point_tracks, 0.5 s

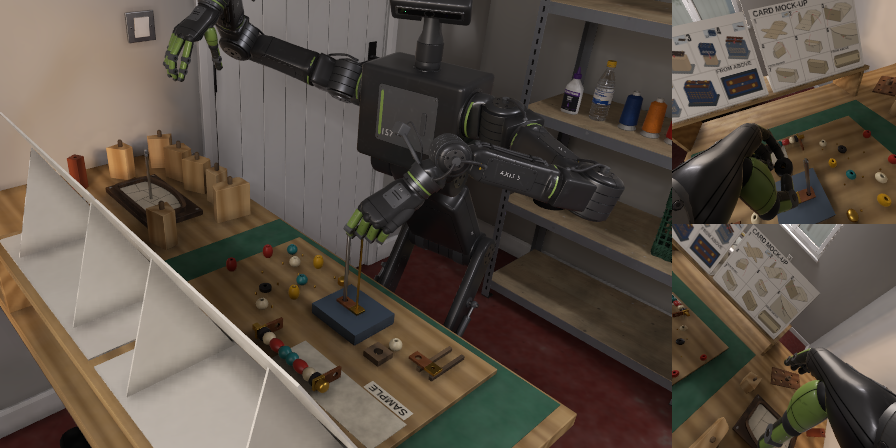R -309 -348 1405, -5 86 50, -61 37 -70, 96, tips 15 -12 123, 21 106 124, 4 106 125, -13 107 122, -28 104 102. L 48 18 1170, -34 61 71, 74 -30 61, 12, tips 17 -27 106, 18 -64 107, 7 -44 66, -10 -42 59, -21 -41 54. Base. Camera 817, 5 -87 -50
0: (195.1, 14.6, 1.345)
1: (217.6, 64.4, 1.446)
2: (178.5, 74.6, 1.365)
3: (0.015, -0.012, 0.123)
4: (0.021, 0.106, 0.124)
5: (0.004, 0.106, 0.125)
6: (-0.013, 0.107, 0.122)
7: (-0.028, 0.104, 0.102)
10: (386.0, 191.4, 1.085)
11: (366.6, 230.1, 1.180)
12: (354.5, 235.4, 1.161)
13: (0.017, -0.027, 0.106)
14: (0.018, -0.064, 0.107)
15: (0.007, -0.044, 0.066)
16: (-0.010, -0.042, 0.059)
17: (-0.021, -0.041, 0.054)
base: (0.000, 0.000, 0.000)

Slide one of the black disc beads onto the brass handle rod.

0: (195.0, 14.7, 1.345)
1: (217.5, 64.4, 1.446)
2: (178.4, 74.7, 1.365)
10: (384.5, 207.3, 1.100)
11: (364.9, 244.6, 1.194)
12: (354.4, 249.3, 1.177)
13: (0.017, -0.029, 0.105)
14: (0.019, -0.060, 0.106)
15: (0.007, -0.044, 0.065)
16: (-0.010, -0.042, 0.058)
17: (-0.021, -0.041, 0.053)
